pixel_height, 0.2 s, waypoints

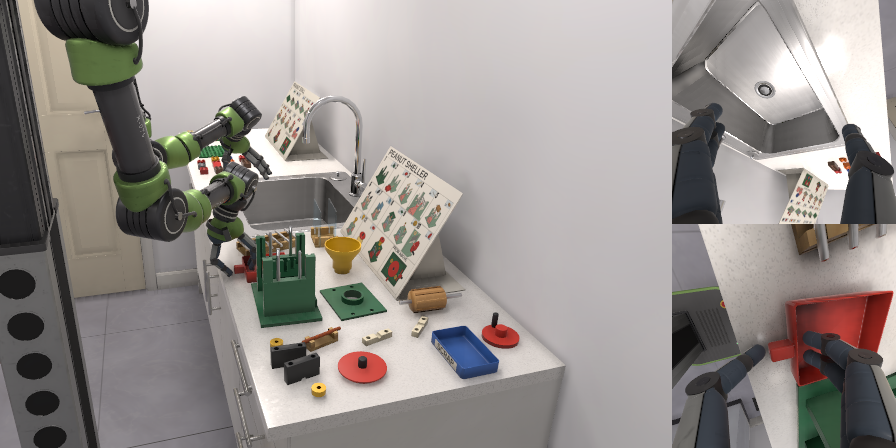R -230 685 1300, 26 96 8, 92 -27 27, 41, tips 0 -29 145, 12 29 147, -12 29 147. L -268 560 1709, 21 91 36, -93 7 36, 126, tips 0 75 145, 12 -74 147, -12 -74 147. Base. Camera 709, 1 39 92, 100 -3 0

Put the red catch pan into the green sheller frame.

R239266024500501500490t500505500i500495500m500495500 L245171149
